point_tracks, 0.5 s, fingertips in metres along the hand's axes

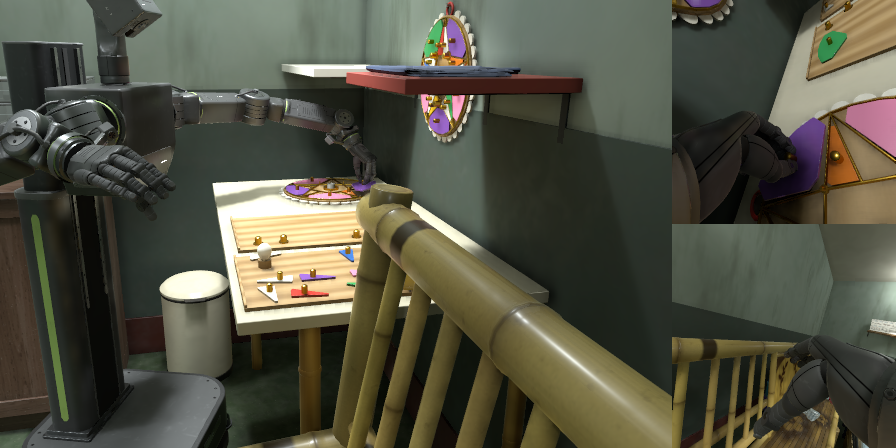R -225 -29 714, 71 69 13, 45 -32 -83, 81, tips 13 -10 103, 18 89 104, 3 90 105, -11 90 102, -24 88 86. L 89 -139 1811, 0 96 29, -81 -17 56, 5, tips 12 -29 105, 21 -47 106, 5 -46 105, -8 -35 52, -18 -34 47. Base. Camera 437, 1 -96 -29
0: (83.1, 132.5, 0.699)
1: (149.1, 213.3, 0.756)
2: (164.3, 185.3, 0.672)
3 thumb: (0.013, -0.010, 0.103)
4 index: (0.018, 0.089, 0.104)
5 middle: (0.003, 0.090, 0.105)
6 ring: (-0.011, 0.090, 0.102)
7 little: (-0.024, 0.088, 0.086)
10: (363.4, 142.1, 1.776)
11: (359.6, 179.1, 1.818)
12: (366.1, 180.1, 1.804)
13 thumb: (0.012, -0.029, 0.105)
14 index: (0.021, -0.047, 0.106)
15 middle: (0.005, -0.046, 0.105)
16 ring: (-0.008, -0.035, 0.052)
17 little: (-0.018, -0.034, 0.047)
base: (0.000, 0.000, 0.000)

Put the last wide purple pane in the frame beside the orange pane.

0: (83.0, 132.6, 0.699)
1: (149.1, 213.3, 0.756)
2: (164.2, 185.4, 0.672)
10: (363.6, 145.1, 1.781)
11: (360.4, 182.2, 1.819)
12: (365.7, 182.9, 1.808)
13 thumb: (0.014, -0.035, 0.103)
14 index: (0.020, -0.043, 0.105)
15 middle: (0.005, -0.045, 0.105)
